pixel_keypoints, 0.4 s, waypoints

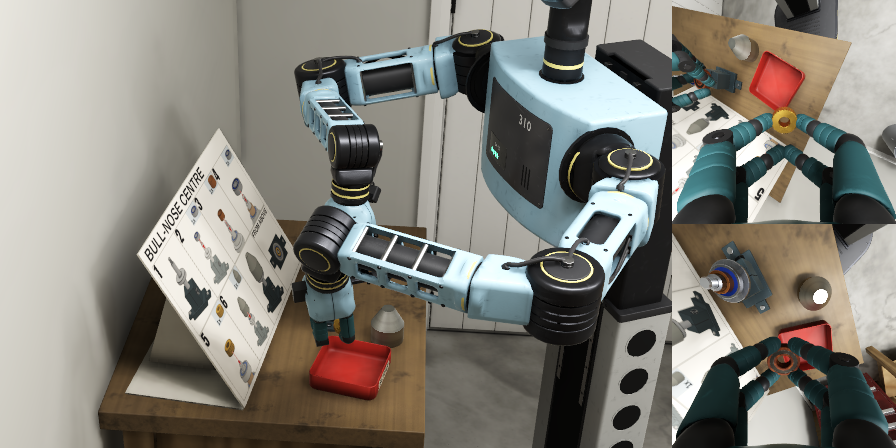R 13 79 1740, -6 89 45, 86 27 -42, 6, tips 20 -11 130, 19 12 131, -19 11 130, -19 -12 131. L -9 147 1574, 2 58 82, 20 80 -57, 18, tips 18 18 130, 19 -17 131, -19 -5 126, -19 6 127. Base. Camera 1108, 2 -86 -52

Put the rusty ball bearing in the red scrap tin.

R524552486511652481522658482t499510496i500482491m500482491r500519491 L491584500494661503491639497t500484494i501527487m500512493r500488493 B500500500
